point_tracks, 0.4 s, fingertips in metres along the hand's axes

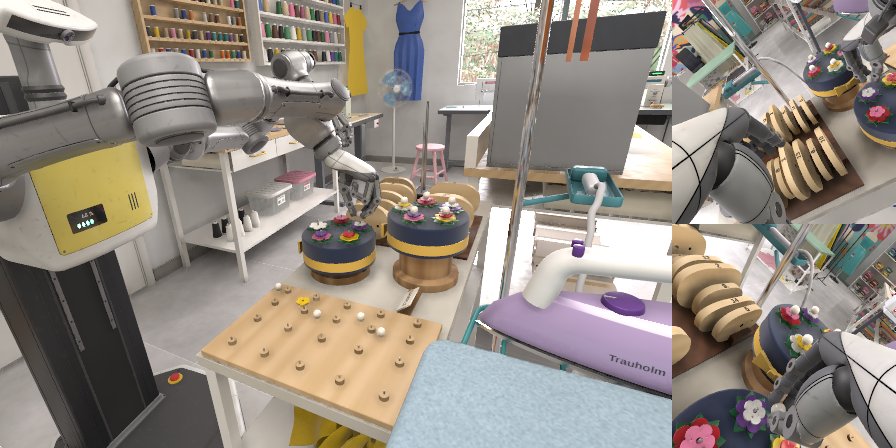R 54 -31 837, 3 92 38, 98 4 -19, 7, tips 16 37 134, 26 59 135, 7 61 135, -11 46 60. L -31 -238 1049, 5 92 38, -93 -10 36, 104, tips 9 10 133, 25 -112 135, 6 -113 135, -11 -113 131. Base. Camera 452, -5 -92 -38
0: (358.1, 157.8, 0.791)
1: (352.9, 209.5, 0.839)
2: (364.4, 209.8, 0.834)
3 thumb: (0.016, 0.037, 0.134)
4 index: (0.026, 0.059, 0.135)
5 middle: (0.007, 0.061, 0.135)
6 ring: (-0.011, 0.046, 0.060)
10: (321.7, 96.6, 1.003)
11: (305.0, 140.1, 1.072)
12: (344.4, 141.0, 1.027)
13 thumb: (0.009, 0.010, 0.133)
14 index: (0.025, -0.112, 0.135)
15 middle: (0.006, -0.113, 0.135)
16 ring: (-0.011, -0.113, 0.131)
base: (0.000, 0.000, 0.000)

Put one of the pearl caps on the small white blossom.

0: (357.7, 160.2, 0.809)
1: (354.5, 210.6, 0.857)
2: (363.0, 210.8, 0.853)
3 thumb: (0.015, 0.044, 0.132)
4 index: (0.025, 0.055, 0.134)
5 middle: (0.007, 0.056, 0.132)
10: (321.7, 96.6, 1.003)
11: (305.0, 140.1, 1.071)
12: (344.4, 141.0, 1.027)
